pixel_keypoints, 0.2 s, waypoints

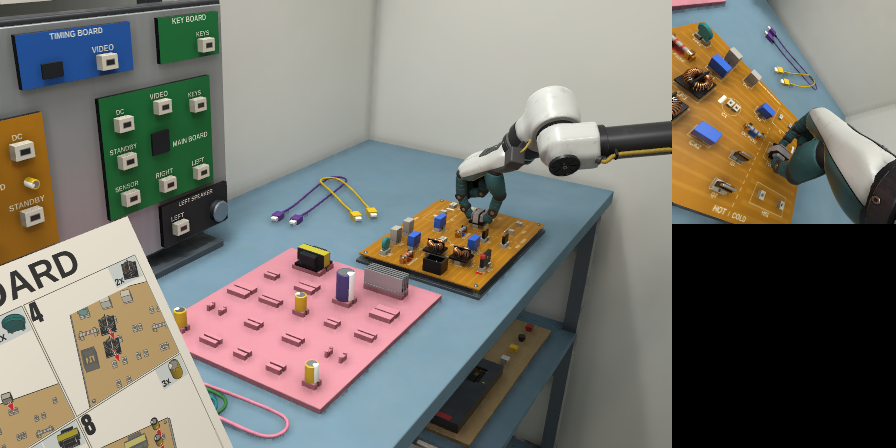R 243 -18 1195, 7 83 55, -83 -25 49, 9, tips 16 30 124, 16 62 125, 7 46 62, -10 43 56, -22 42 51. Base. Camera 489, 3 -92 -40

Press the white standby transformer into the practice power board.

R643389499649486498632479500t500498500i500502500r500499500l501500500 B500500500
